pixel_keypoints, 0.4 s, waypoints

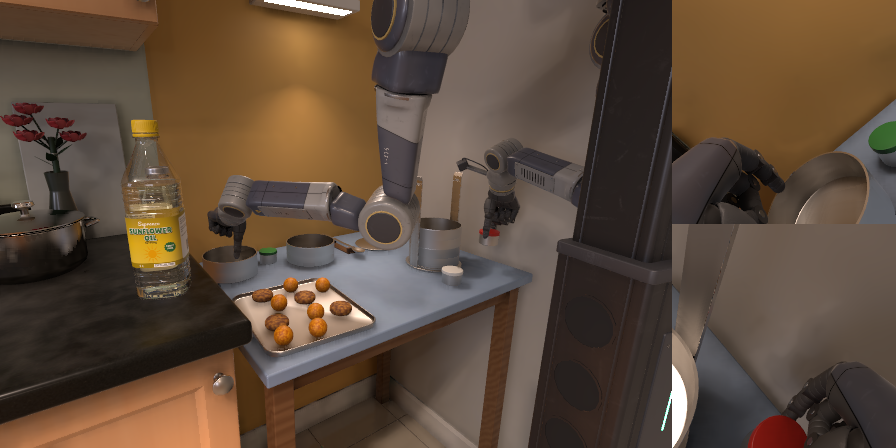R 421 21 1043, -15 96 23, 59 -10 80, 30, tips 15 16 124, 15 78 125, 6 44 66, -10 41 59, -21 40 53. L -258 47 949, -17 81 57, 41 58 -70, 45, tips 15 -6 124, 15 -88 125, 6 -44 74, -10 -40 66, -21 -39 60. Base. Camera 403, 0 -97 -26

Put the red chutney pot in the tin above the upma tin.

R660413496651480493649478488t500509499i501491499m500500497r500500499l500501498 L398466500400541497394514502t500500500i500500500m500500500r500500500l500500500 B500500500
